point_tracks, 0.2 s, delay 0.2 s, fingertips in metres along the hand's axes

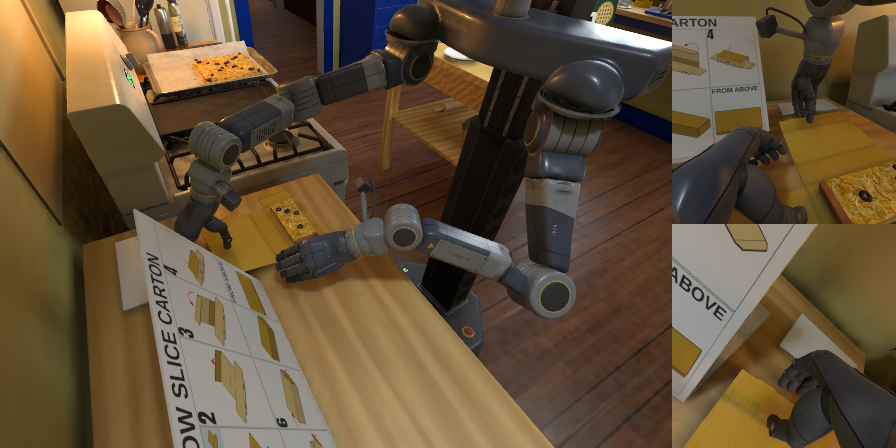R -255 57 746, 20 60 78, -82 53 -20, 39, tips 16 22 124, 21 75 125, 4 77 125, -13 78 121, -27 80 109. L -79 68 753, -51 27 82, 81 -19 56, 70, tips 16 -5 124, 21 -89 126, 4 -90 125, -12 -90 122, -27 -90 109. Base. Camera 1499, 2 -72 -69
0: (184.1, 214.8, 0.652)
1: (226.5, 242.4, 0.751)
2: (201.6, 257.6, 0.740)
3 thumb: (0.016, 0.022, 0.124)
4 index: (0.021, 0.075, 0.125)
5 middle: (0.004, 0.077, 0.125)
6 ring: (-0.013, 0.078, 0.121)
7 little: (-0.027, 0.080, 0.109)
10: (325.5, 242.3, 0.655)
11: (315.8, 250.0, 0.778)
12: (279.3, 260.1, 0.728)
13 thumb: (0.016, -0.005, 0.124)
14 index: (0.021, -0.089, 0.126)
15 middle: (0.004, -0.090, 0.125)
16 ring: (-0.012, -0.090, 0.122)
17 little: (-0.027, -0.090, 0.109)
base: (0.000, 0.000, 0.000)

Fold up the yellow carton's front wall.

0: (196.0, 216.3, 0.669)
1: (237.4, 242.2, 0.769)
2: (210.3, 258.8, 0.755)
3 thumb: (0.015, 0.016, 0.124)
4 index: (0.021, 0.077, 0.125)
10: (324.9, 244.6, 0.660)
11: (315.2, 252.5, 0.784)
12: (278.6, 262.5, 0.732)
13 thumb: (0.007, -0.003, 0.123)
14 index: (0.021, -0.090, 0.126)
17 little: (-0.027, -0.091, 0.109)
